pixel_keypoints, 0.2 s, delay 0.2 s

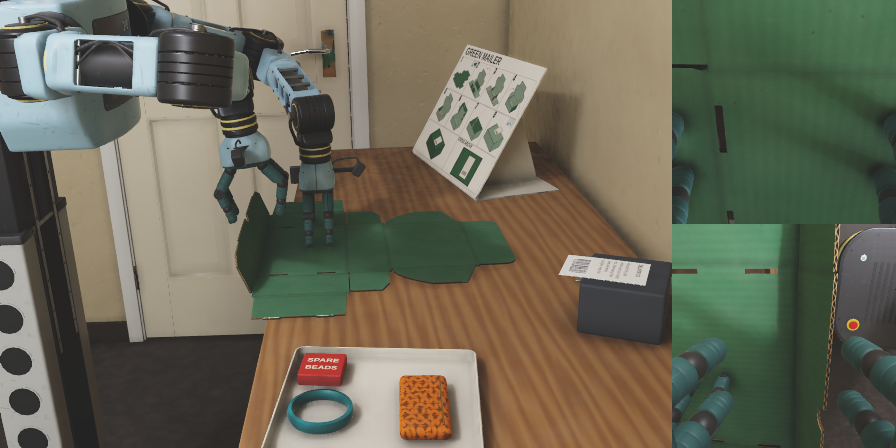R -135 -27 1345, 16 93 34, -99 15 5, 66, tips 19 -41 131, 19 41 131, -19 42 131, -19 -41 131. L -30 7 1500, 5 94 34, 0 34 -94, 112, tips 19 66 131, 19 -66 131, -19 -66 131, -19 66 131. Base. Camera 534, -5 -94 -34

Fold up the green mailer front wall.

R449376510477474512430478509t500500500r500500500 L490368520497470511495449513t500499500i500501500m500502500r500498501 B500500500
